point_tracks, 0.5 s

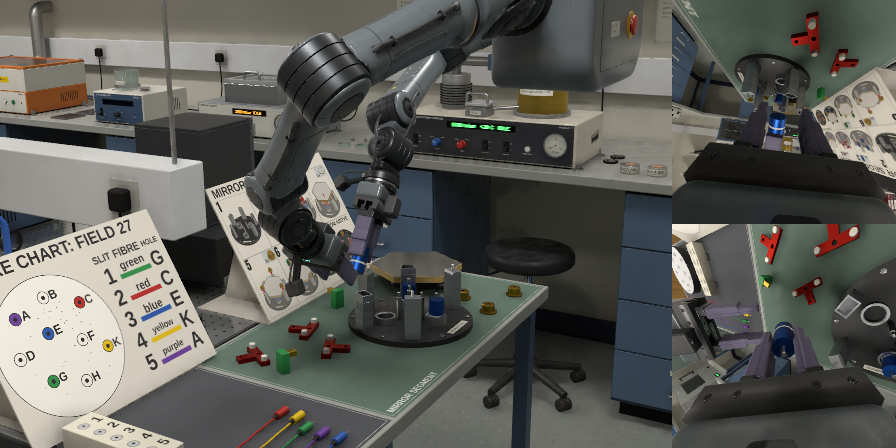R 46 52 1668, -28 93 -23, 34 32 88, 29. L 3 88 1615, 40 46 79, -84 -15 52, 44. Base. Camera 695, -2 -96 -27
0: (377.5, 191.3, 1.696)
1: (355.7, 247.4, 1.646)
2: (364.0, 255.2, 1.690)
10: (307.9, 242.6, 1.520)
11: (321.7, 269.3, 1.632)
12: (352.0, 275.6, 1.598)
base: (0.000, 0.000, 0.000)

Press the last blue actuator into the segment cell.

0: (383.0, 184.5, 1.713)
1: (381.5, 247.6, 1.726)
2: (379.1, 245.4, 1.745)
10: (268.5, 245.9, 1.548)
11: (277.2, 290.8, 1.639)
12: (298.4, 302.1, 1.600)
